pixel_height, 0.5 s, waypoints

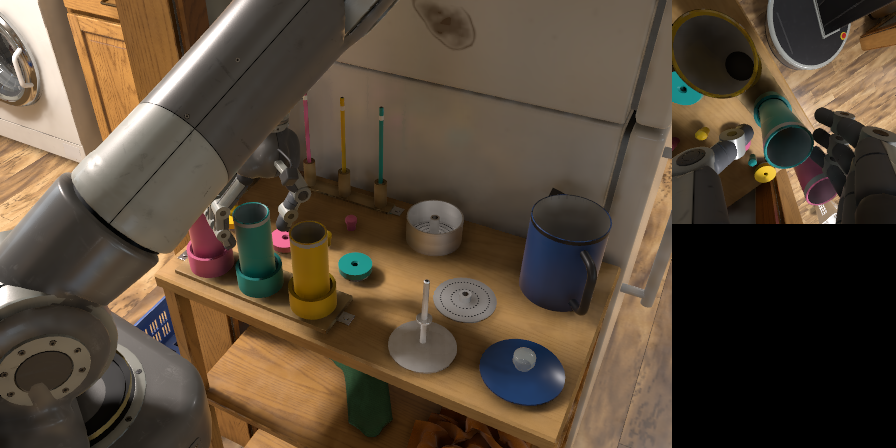R -154 684 864, -21 97 -11, -88 -24 -41, 80, tips 0 -54 175, 30 48 178, 0 50 178, -30 49 178. Base. Camera 823, -2 62 78, 100 3 0

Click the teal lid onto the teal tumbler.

R262188199500504499496t500502500i500501500m500498500r500501500 B500500500
